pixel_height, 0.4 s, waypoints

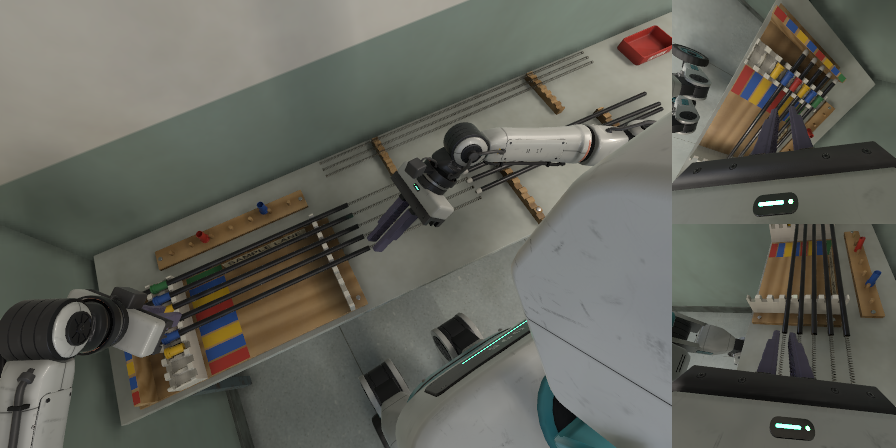R 31 704 247, -58 69 -42, -40 21 89, 17. L -350 606 84, -8 98 18, -93 -14 34, 20. Base. Camera 775, -7 92 38, 100 8 0

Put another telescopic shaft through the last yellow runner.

R392226100501500501500 L165315168 B500500500
